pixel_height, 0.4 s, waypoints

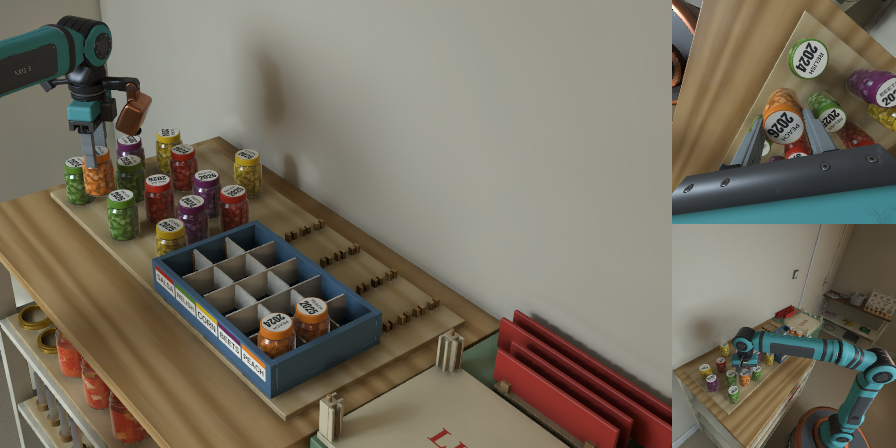R -435 800 1524, 0 100 0, 10 0 99, 49. Camera 946, 2 53 85, 100 -3 0

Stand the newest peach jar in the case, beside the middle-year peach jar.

R121140202500500500490
